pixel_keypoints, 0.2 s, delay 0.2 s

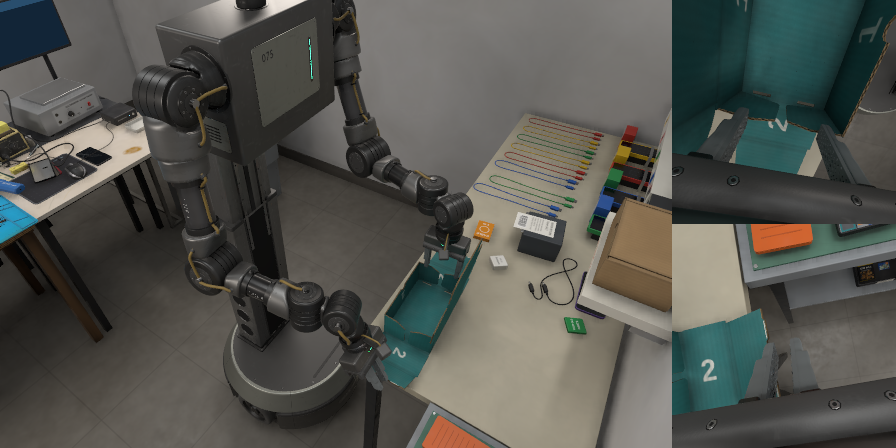R 99 354 996, 41 82 41, -53 58 -62, 15. L 292 121 1211, 3 74 67, -85 -33 41, 75. Base. Camera 997, -2 -74 -68

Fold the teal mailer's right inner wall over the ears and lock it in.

R524670498549715501540736497 L608522509585557510621579507 B500500500
